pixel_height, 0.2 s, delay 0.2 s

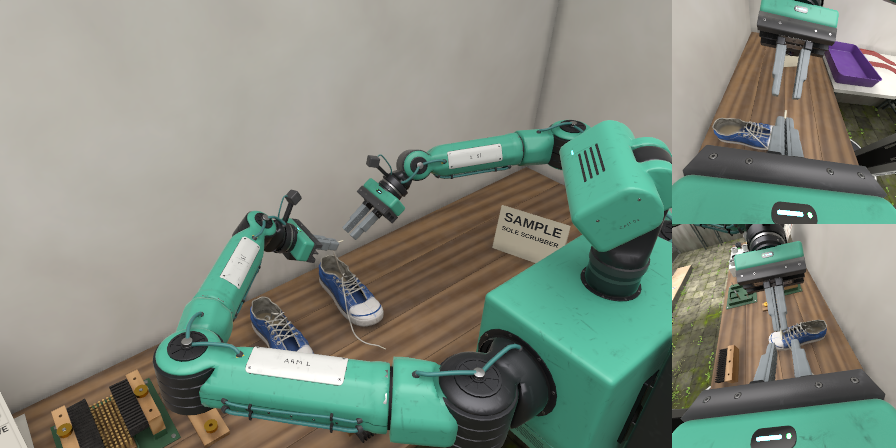R 12 755 1010, -71 57 -42, -51 -1 86, 22. L -36 770 978, 74 51 44, 51 1 -86, 1. Base. Camera 1073, -2 59 81, 100 3 0

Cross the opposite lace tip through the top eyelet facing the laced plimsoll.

R360231263506500488500 L315268226501496506499 B500500500
